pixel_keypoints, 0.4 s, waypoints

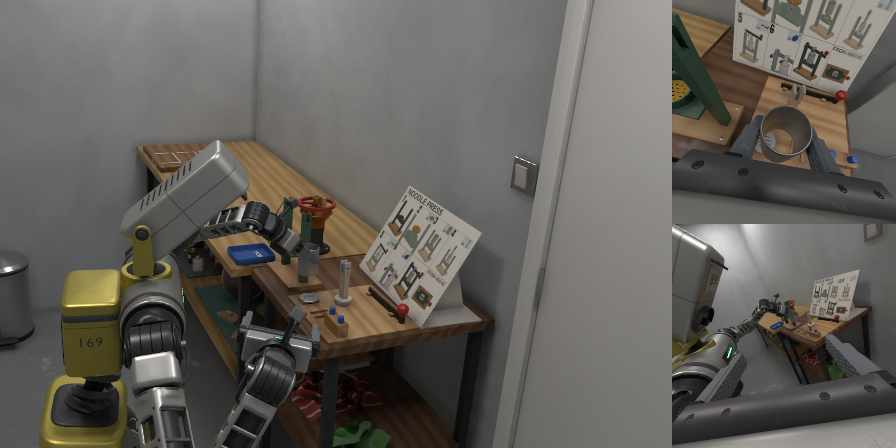R -99 183 1330, 0 -28 96, 98 21 6, 110. L -70 84 1982, 64 50 58, 47 33 -82, 56. Base. Camera 1746, 7 -94 -34

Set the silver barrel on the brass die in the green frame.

R440693500 L413473543449512543439500538 B500500500
